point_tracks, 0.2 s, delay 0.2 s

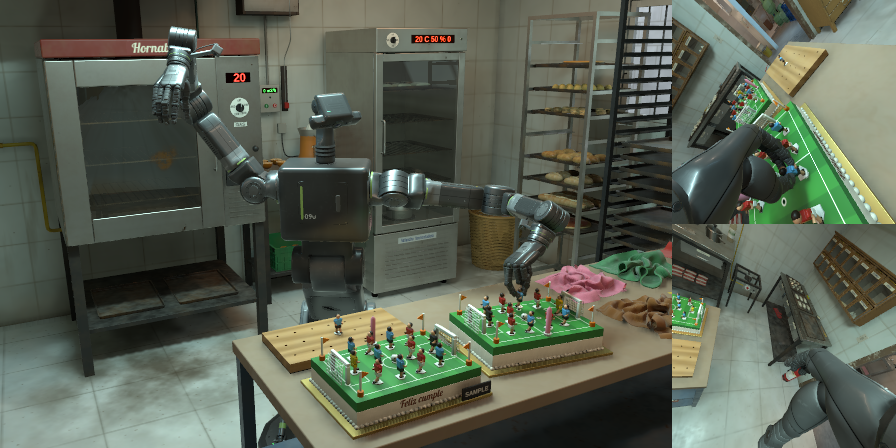R -413 -281 1669, 1 96 27, -12 26 -96, 96, tips 15 -12 123, 21 106 124, 4 106 125, -13 107 122, -28 104 102. L 495 183 1709, 7 99 10, 94 -10 33, 7, tips 15 -34 124, 23 -56 126, 6 -57 125, -10 -42 56, -22 -42 51. Base. Camera 756, -1 -96 -26
0: (175.1, 69.6, 1.637)
1: (186.2, 114.2, 1.724)
2: (170.4, 118.7, 1.613)
3: (0.015, -0.012, 0.123)
4: (0.021, 0.106, 0.124)
5: (0.004, 0.106, 0.125)
6: (-0.013, 0.107, 0.122)
7: (-0.028, 0.104, 0.102)
10: (516.2, 246.9, 1.697)
11: (522.4, 290.2, 1.713)
12: (514.0, 291.5, 1.704)
13: (0.015, -0.034, 0.124)
14: (0.023, -0.056, 0.126)
15: (0.006, -0.057, 0.125)
16: (-0.010, -0.042, 0.056)
17: (-0.022, -0.042, 0.051)
base: (0.000, 0.000, 0.000)

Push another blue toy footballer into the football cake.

0: (175.0, 69.6, 1.637)
1: (186.2, 114.1, 1.724)
2: (170.4, 118.7, 1.613)
10: (516.0, 249.9, 1.700)
11: (521.1, 293.3, 1.715)
12: (514.9, 294.3, 1.708)
13: (0.017, -0.050, 0.118)
14: (0.022, -0.047, 0.122)
15: (0.006, -0.050, 0.122)
16: (-0.011, -0.042, 0.056)
17: (-0.021, -0.041, 0.051)
